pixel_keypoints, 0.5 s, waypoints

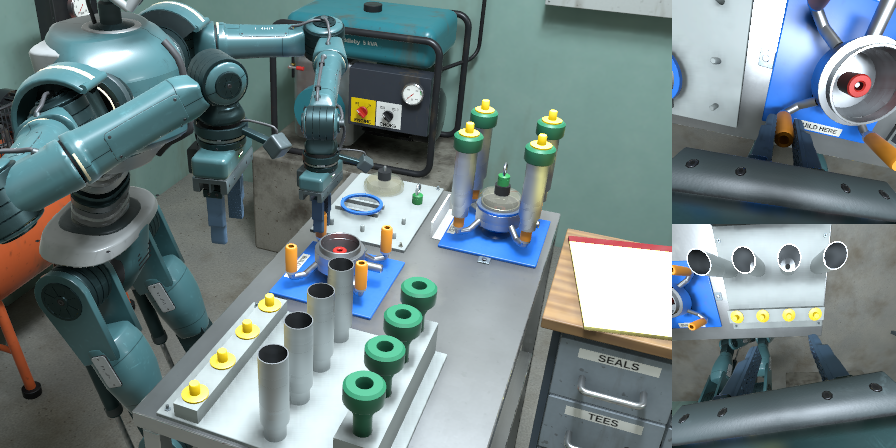R -151 -3 1029, -1 87 50, -20 49 -85, 62. L -28 -3 1451, 0 87 49, -36 45 -82, 21. Base. Camera 783, 2 -87 -49

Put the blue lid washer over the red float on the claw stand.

R386377501 L485407497476506482494474512 B500500500
